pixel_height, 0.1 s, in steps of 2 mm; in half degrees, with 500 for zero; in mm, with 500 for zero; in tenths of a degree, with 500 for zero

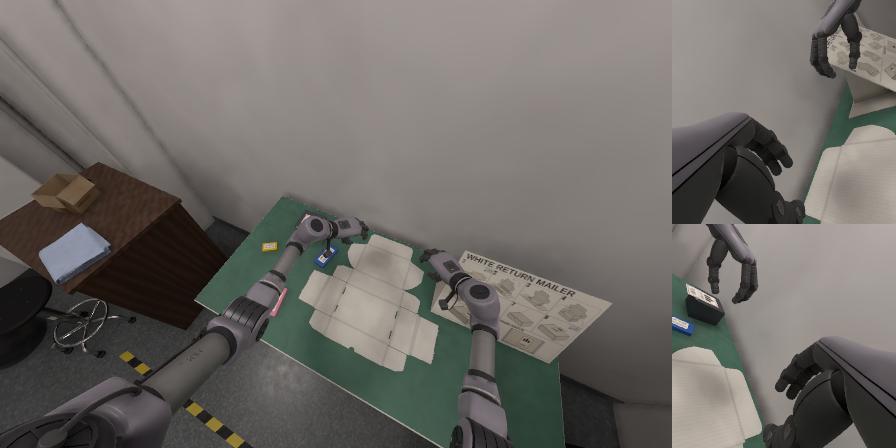R 322 732 337, -4 93 38, -33 -37 87, 36, tips 15 21 124, 23 72 126, 5 73 125, -13 73 122, -34 74 109. L 81 733 453, 31 93 20, -89 36 -29, 36, tips 15 -21 124, 23 -72 126, 5 -73 125, -13 -73 122, -34 -73 109. Base. Camera 1797, 0 81 58, 100 0 0

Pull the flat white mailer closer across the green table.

R424269522500500500501t499500500i500500500m500500500r500500500l500500500 L356241521500500500501t499500500i500500500m500500500r500500500l500500500 B500500500
